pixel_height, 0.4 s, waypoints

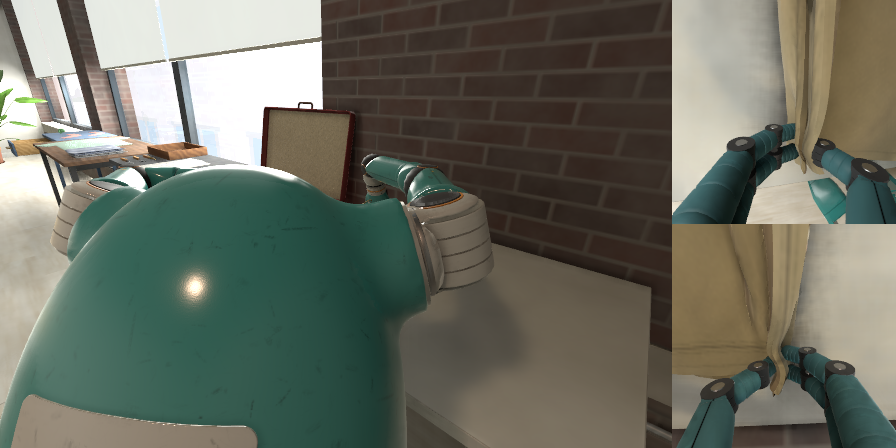R 155 438 1014, 18 96 19, -73 0 69, 1, tips 0 -12 145, 12 5 146, -12 7 146. L -128 439 741, 18 98 -9, 70 -20 -69, 0, tips 0 26 144, 12 9 142, -12 10 141. Base. Camera 552, 0 38 92, 100 0 0

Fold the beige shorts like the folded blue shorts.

R380229110500500500499t500523488i500483492m500483492 L286271110500500500500t500487496i500507495m500505497 B500500500
